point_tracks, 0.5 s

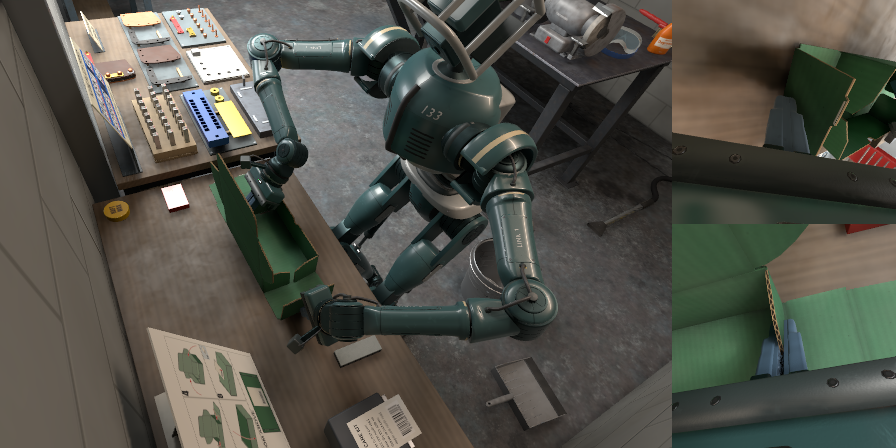R -241 -28 1079, -65 68 33, -49 -71 50, 3. L -65 192 922, -41 11 91, -34 -94 -3, 0. Base. Camera 1647, 13 -63 -77
0: (269.3, 178.7, 1.039)
1: (243.0, 215.2, 1.073)
2: (239.6, 209.0, 1.084)
10: (326.8, 314.9, 0.813)
11: (304.0, 306.0, 0.922)
12: (307.1, 314.5, 0.922)
base: (0.000, 0.000, 0.000)

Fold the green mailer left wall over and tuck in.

0: (269.4, 180.8, 1.044)
1: (243.0, 216.6, 1.079)
2: (240.1, 211.2, 1.089)
10: (326.8, 289.4, 0.807)
11: (296.3, 281.4, 0.911)
12: (307.8, 310.0, 0.907)
base: (0.000, 0.000, -0.001)
